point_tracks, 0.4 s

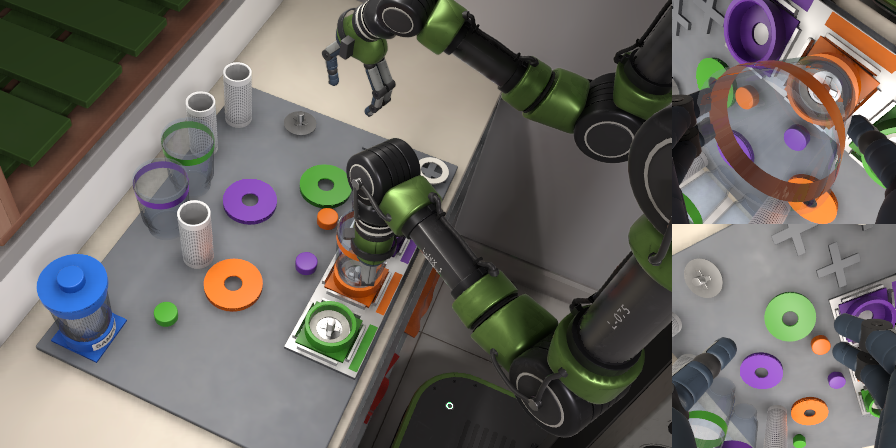R 31 -226 1294, -9 59 80, 75 57 -34, 72, tips 0 -45 145, 12 44 146, -12 44 147. L 45 29 1210, -7 12 99, -1 99 -12, 93, tips 0 55 145, 12 -55 146, -12 -55 146. Base. Camera 1918, 9 -59 -80
0: (361.2, 34.5, 1.198)
1: (332.7, 76.7, 1.309)
2: (373.8, 104.2, 1.278)
3: (0.000, -0.045, 0.145)
4: (0.012, 0.044, 0.146)
5: (-0.012, 0.044, 0.147)
10: (372.4, 233.1, 1.092)
11: (362.9, 276.7, 1.204)
12: (363.3, 206.2, 1.217)
13: (0.000, 0.055, 0.145)
14: (0.012, -0.055, 0.146)
15: (-0.012, -0.055, 0.146)
base: (0.000, 0.000, 0.000)

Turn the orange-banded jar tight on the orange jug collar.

0: (361.1, 34.5, 1.198)
1: (332.5, 76.6, 1.309)
2: (373.8, 104.2, 1.278)
4: (0.012, 0.045, 0.146)
5: (-0.012, 0.045, 0.147)
10: (336.0, 216.7, 1.107)
11: (338.1, 260.3, 1.216)
12: (385.1, 220.9, 1.210)
13: (0.000, 0.023, 0.143)
14: (0.012, -0.035, 0.148)
15: (-0.012, -0.036, 0.147)
